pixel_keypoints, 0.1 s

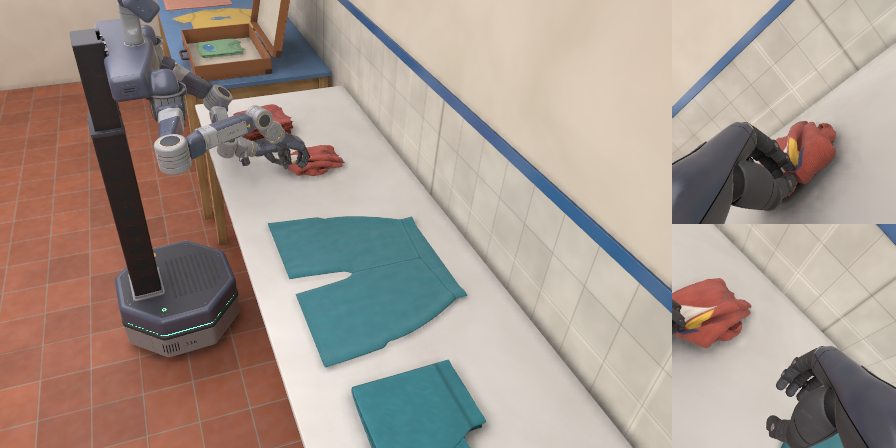R -150 -206 1985, -2 79 62, 88 -28 38, 31, tips 15 24 124, 21 70 125, 4 70 125, -13 70 122, -27 72 110. L -192 -236 2234, 54 52 66, -78 61 15, 0, tips 17 -44 123, 21 -58 126, 4 -54 126, -12 -49 122, -28 -51 109. Base. Camera 1226, 1 -79 -62

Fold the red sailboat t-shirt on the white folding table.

R454362500448411499464405501t500500500i500500500m500500500r500500500l500500500 L433380496449413496455405496t501484493i499514495m500505497r500500500l500500500 B492511503
